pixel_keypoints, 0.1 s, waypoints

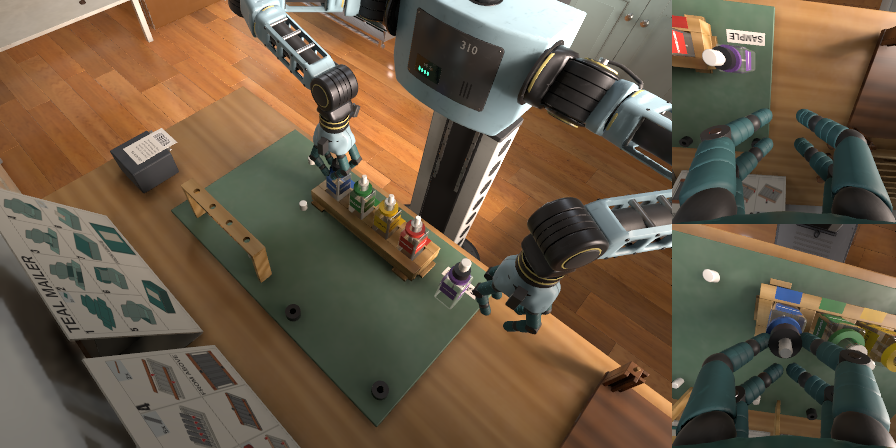R -4 -127 951, 0 56 83, 85 44 -30, 26, tips 18 -20 131, 19 23 131, -19 10 128, -19 -9 128. L 272 137 675, 0 57 82, 76 53 -36, 24, tips 18 20 131, 19 -20 131, -19 -20 131, -19 20 131. Base. Camera 1659, 1 -56 -83

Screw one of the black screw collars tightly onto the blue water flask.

R497357500492412498504420502t500506498i500489497m500503501r500497501 L694574499677636502654614499i500500500m500501500 B500500500
